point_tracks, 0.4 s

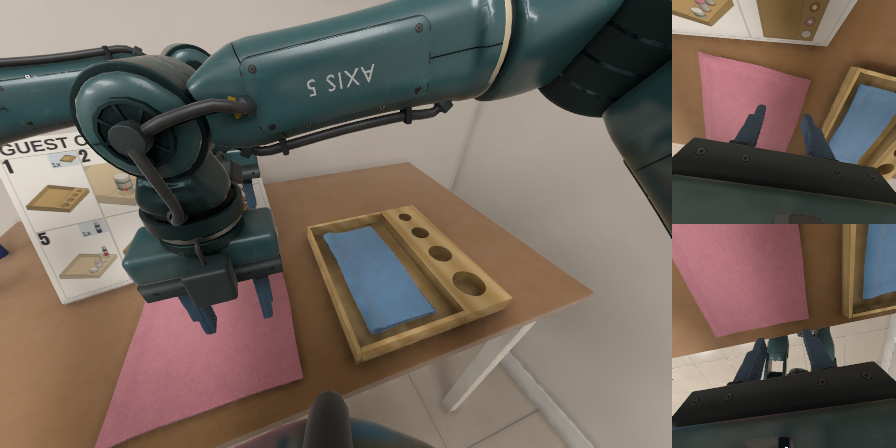R -111 100 276, -2 79 61, 95 -18 27, 50. L -175 -15 422, 0 79 61, 95 -20 26, 50. Base. Camera 404, 0 -79 -61
0: (204.9, 229.1, 0.203)
1: (203.6, 320.6, 0.266)
2: (269.1, 303.2, 0.285)
10: (212.7, 145.9, 0.348)
11: (254.7, 210.3, 0.431)
12: (212.1, 217.9, 0.413)
base: (0.000, 0.000, 0.000)

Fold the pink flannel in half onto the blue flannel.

0: (204.5, 229.1, 0.203)
1: (203.4, 320.6, 0.266)
2: (268.9, 303.1, 0.285)
10: (212.5, 146.0, 0.349)
11: (254.5, 210.4, 0.431)
12: (212.0, 218.0, 0.413)
base: (-0.016, 0.052, 0.002)
